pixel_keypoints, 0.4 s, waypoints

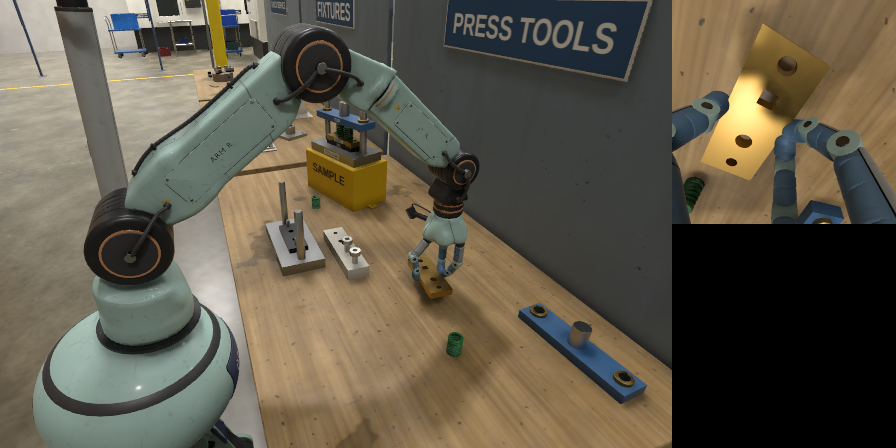R 233 104 919, 3 86 50, 97 -14 19, 29, tips 0 -56 146, 5 4 146, -5 4 146. Base. Camera 608, -2 -87 -50

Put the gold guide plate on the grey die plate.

R580455498567534484583520511t500534494i469481471m531481469 B500500500
